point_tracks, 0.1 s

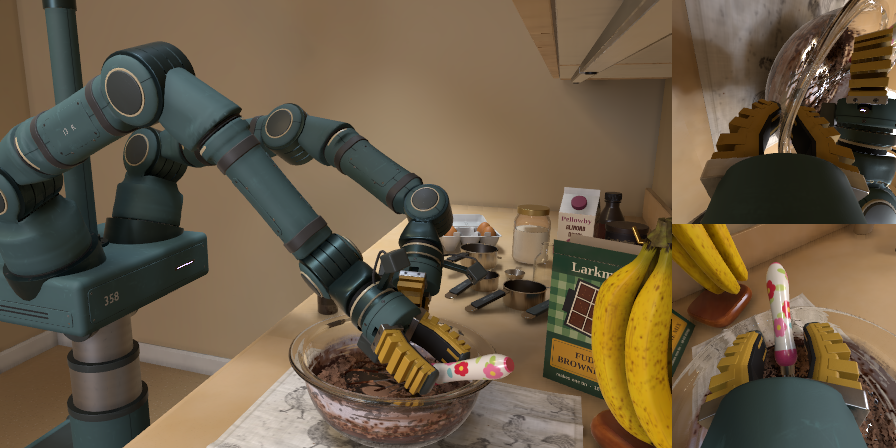R 119 164 643, 64 55 -54, -71 17 -68, 43. L 102 147 797, -23 85 -48, -24 -52 -82, 8. Camera 408, 0 -97 -22
0: (369.0, 300.9, 0.708)
1: (455.2, 357.8, 0.665)
2: (422.8, 376.5, 0.622)
10: (420.4, 252.8, 0.854)
11: (406.1, 323.5, 0.786)
12: (408.7, 330.8, 0.808)

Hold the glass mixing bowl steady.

0: (368.8, 300.7, 0.708)
1: (456.0, 356.8, 0.666)
2: (421.3, 376.8, 0.621)
10: (420.7, 252.7, 0.856)
11: (407.1, 323.2, 0.788)
12: (408.9, 328.9, 0.805)
